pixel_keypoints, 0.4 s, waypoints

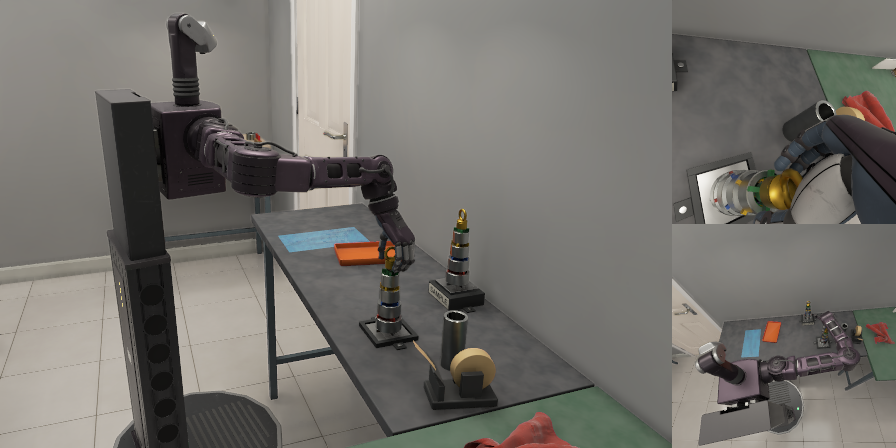R 122 80 1250, -24 85 47, 79 45 -42, 37, tips 12 15 104, 18 63 105, 3 64 105, -10 63 102, -23 65 92. Base. Camera 1478, 1 -94 -34

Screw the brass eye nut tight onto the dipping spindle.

R571480505541542496567560503t500499500i500501500m500501500r500501500l500501500 B500500500
